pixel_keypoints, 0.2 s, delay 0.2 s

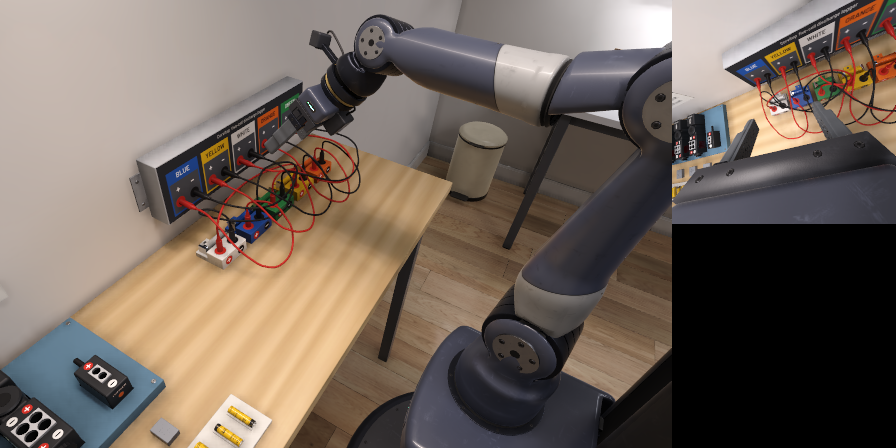R -78 -144 713, -66 42 63, 48 -41 77, 80. Base. Camera 625, 7 -75 -66

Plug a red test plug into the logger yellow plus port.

R507302486442381487475358488 B500500500
